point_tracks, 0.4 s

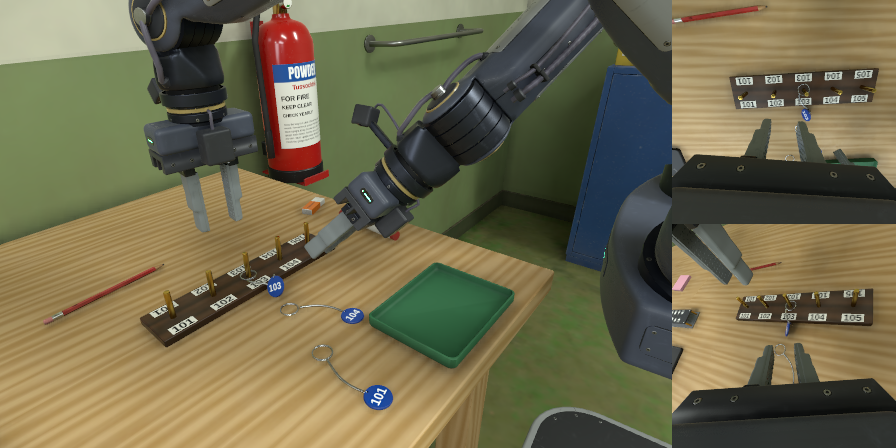R -17 26 537, -69 59 42, 43 -13 89, 26. L -146 -11 522, 6 89 45, 78 -32 54, 33. Camera 351, -5 -89 -45
0: (391.7, 184.0, 0.487)
1: (313.4, 246.6, 0.517)
2: (329.9, 240.2, 0.558)
10: (197.8, 117.2, 0.468)
11: (236.7, 207.7, 0.536)
12: (197.0, 221.0, 0.508)

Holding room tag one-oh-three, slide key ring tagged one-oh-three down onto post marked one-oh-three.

0: (403.9, 171.7, 0.477)
1: (323.6, 236.3, 0.508)
2: (339.7, 230.5, 0.549)
10: (197.7, 117.1, 0.468)
11: (236.5, 207.7, 0.536)
12: (196.8, 220.9, 0.508)
